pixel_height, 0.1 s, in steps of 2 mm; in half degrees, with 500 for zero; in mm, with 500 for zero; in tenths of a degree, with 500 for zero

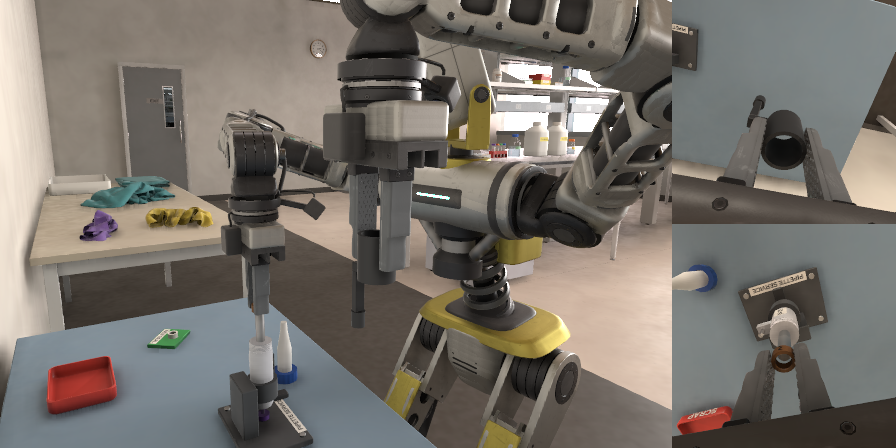R -111 248 647, 0 100 0, 43 0 -90, 19. L 35 105 396, 0 100 0, 49 0 -87, 32. Base. Camera 1208, 0 20 98, 100 0 0

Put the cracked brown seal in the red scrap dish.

R233282493499500503490 L377248552500500500486 B500500500
